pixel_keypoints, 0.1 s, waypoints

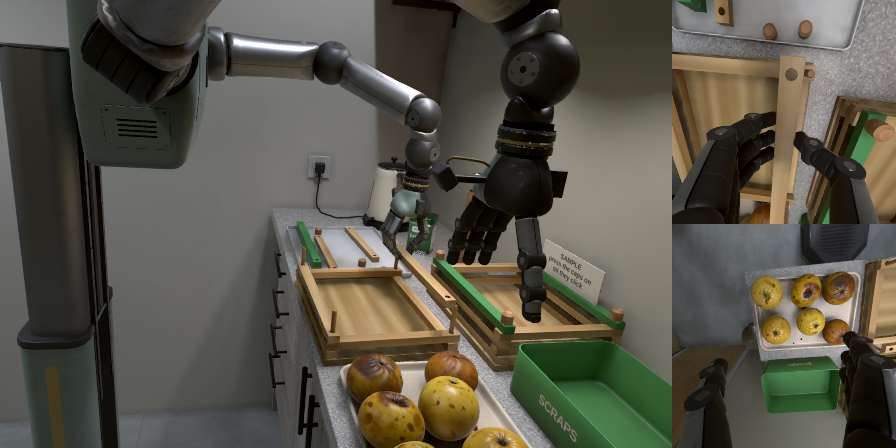R 191 62 576, -9 95 31, -19 -32 93, 126, tips 0 -75 145, 23 74 147, 0 74 147, -23 74 147. L 155 60 1140, -15 95 27, 96 8 28, 16, tips 0 18 144, 23 -15 146, 0 -15 146, -23 -16 146. Base. Camera 521, 8 -95 -31

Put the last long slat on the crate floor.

R679430500693620500632542500i500500500m500500500r500500500 L581461503575534501566534505t500475488i500512495m500512495r500512495 B500500500
